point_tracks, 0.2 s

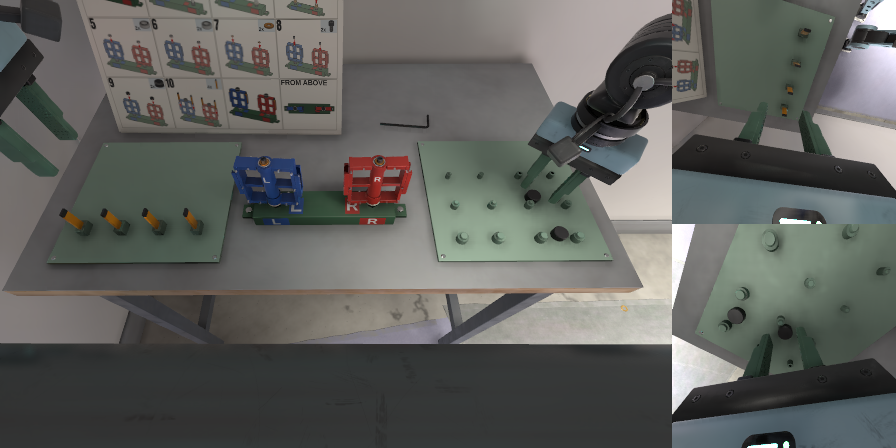R 323 -57 503, 0 50 86, -77 -56 32, 34. L -323 -87 367, -1 50 87, 0 87 -50, 45. Base. Head 0 60. Camera 441, 0 -50 -87
0: (596.0, 127.6, 0.399)
1: (559.3, 195.4, 0.494)
2: (525.3, 177.3, 0.511)
10: (-58.8, 43.2, 0.264)
11: (38.0, 169.0, 0.351)
12: (63.1, 126.4, 0.384)
base: (0.000, 0.000, 0.000)
head: (0.001, 1.049)

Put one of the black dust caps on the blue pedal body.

0: (594.9, 129.0, 0.401)
1: (558.5, 196.1, 0.496)
2: (524.7, 178.0, 0.513)
10: (-58.4, 43.7, 0.264)
11: (38.2, 169.3, 0.351)
12: (63.2, 126.6, 0.384)
head: (0.003, 1.048)
